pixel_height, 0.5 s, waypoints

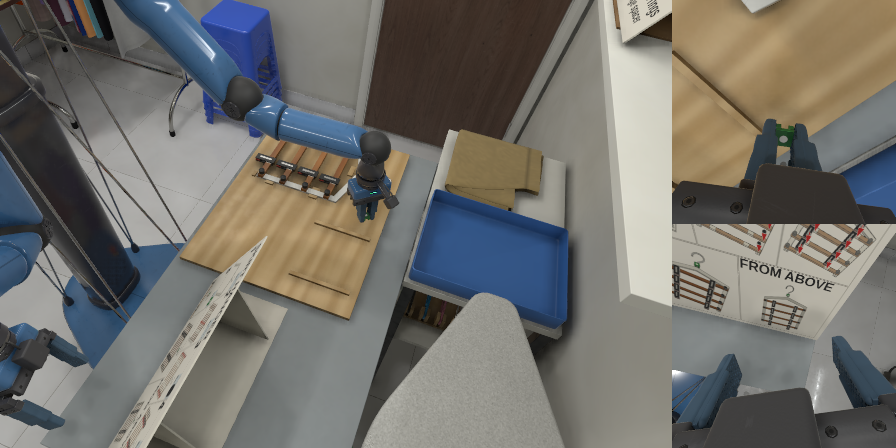R -372 744 220, 47 88 -13, 6 -17 -98, 94. L 151 857 711, 6 100 -2, 94 -5 34, 17. Base. Camera 920, 7 78 62, 100 -8 0

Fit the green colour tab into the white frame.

R064388176 L368182063500438505483 B500500500
